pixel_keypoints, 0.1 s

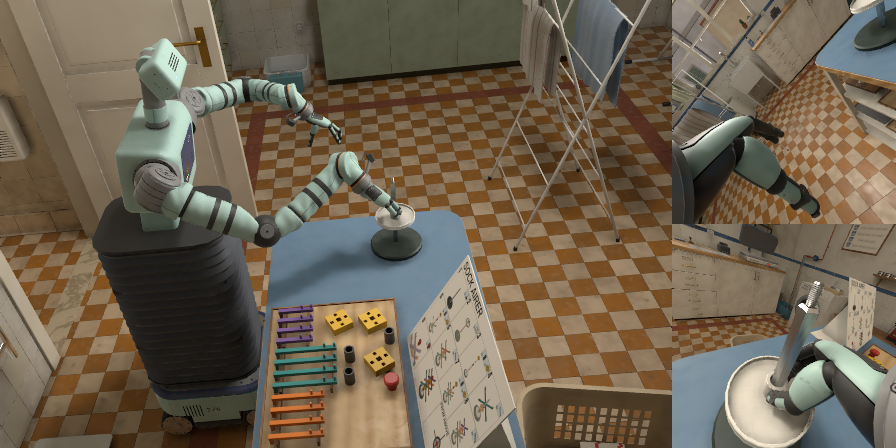R 167 -36 1861, 49 52 70, 52 47 -71, 19, tips 12 24 104, 20 56 105, 5 55 105. L -39 -275 2167, 10 79 61, -99 10 4, 81, tips 13 10 103, 18 -89 104, 3 -90 105. Base. Camera 1256, -10 -78 -61

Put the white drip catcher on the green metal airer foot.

R539467516554496513559503519t503522492i498487496m500489495 L484330500 B500500500
